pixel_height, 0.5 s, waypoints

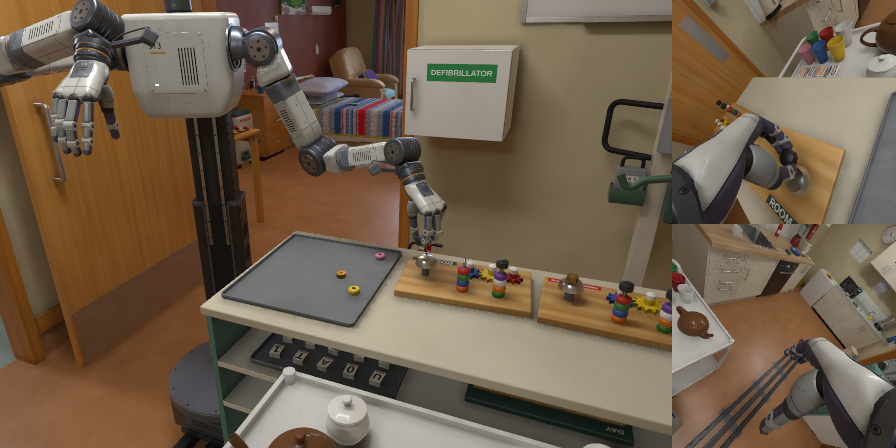R -429 192 868, 0 100 0, -4 0 -100, 96, tips 15 -12 123, 21 106 124, 4 106 125, -13 107 122, -28 104 102. L 201 501 1092, -1 100 0, -53 -1 85, 20, tips 15 -29 125, 24 -64 125, 6 -64 125, -10 -43 56, -22 -42 51. Base. Camera 640, -1 39 92, 100 2 0

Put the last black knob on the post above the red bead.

R099139448 L455237158501456499485t501488497i499507498m500506498r500501500l501501500 B500500500
